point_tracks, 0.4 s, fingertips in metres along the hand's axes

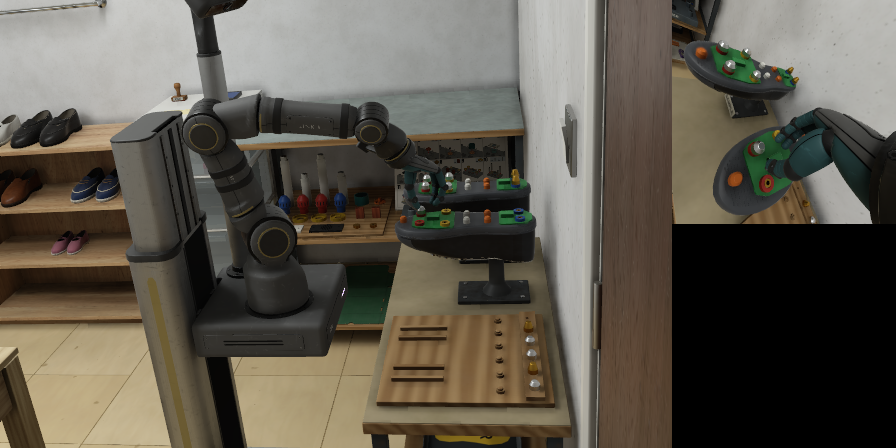R 180 -44 1594, 11 92 38, 92 -23 30, 25, tips 13 21 104, 20 58 105, 5 58 105. Base. Camera 790, -11 -92 -38
0: (420.4, 144.0, 1.548)
1: (414.5, 203.5, 1.587)
2: (434.3, 198.5, 1.601)
3 thumb: (0.013, 0.021, 0.104)
4 index: (0.020, 0.058, 0.105)
5 middle: (0.005, 0.058, 0.105)
base: (0.000, 0.000, 0.000)

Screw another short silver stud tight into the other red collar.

0: (452.4, 157.5, 1.466)
1: (445.4, 220.0, 1.504)
2: (465.4, 214.3, 1.519)
5 middle: (0.006, 0.058, 0.106)
